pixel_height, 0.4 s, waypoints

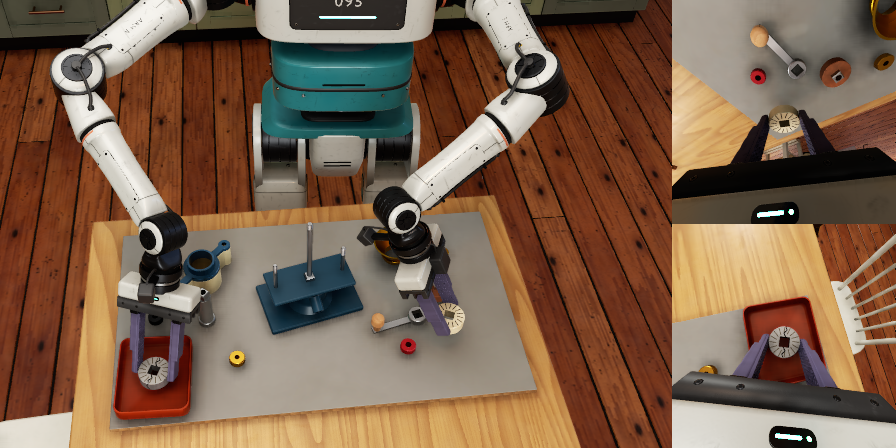R -275 1212 724, -11 90 -42, -97 0 25, 54. L 231 1157 809, 41 90 -13, 30 0 95, 54. Base. Camera 1254, 2 75 66, 100 -3 0

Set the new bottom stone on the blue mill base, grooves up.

R155370034500500500490 L407275171501531500490 B500500500
